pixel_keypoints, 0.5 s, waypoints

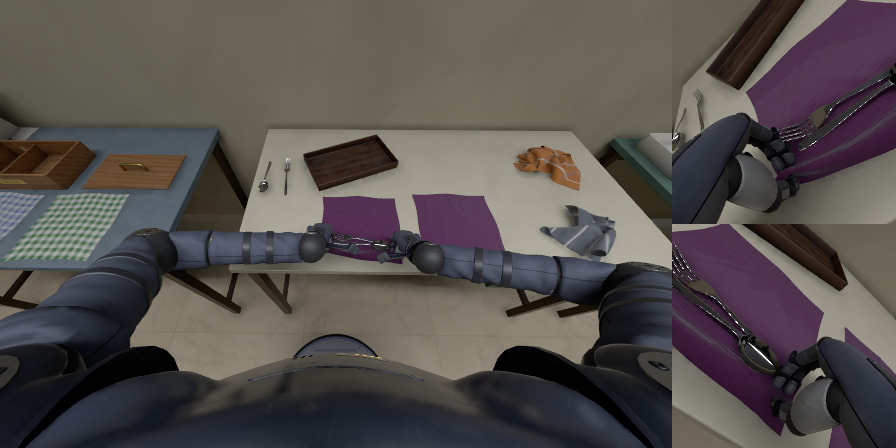R 195 96 734, 0 54 84, -5 -84 54, 7, tips 16 39 122, 23 61 124, 6 61 124, -10 40 64, -21 39 58. L -33 74 747, 1 54 84, -10 84 -54, 12, tips 15 -34 124, 23 -62 125, 6 -62 125, -10 -40 65, -21 -39 59. Base. Head 0 57. Camera 1523, 0 -54 -84

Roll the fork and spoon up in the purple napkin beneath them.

R568513506558544509557537501t499500502i500498501m500495502r500500502l500500502 L487502506489535510490527501t502473489i498513496m499513495r499499495l501500496 B500500500
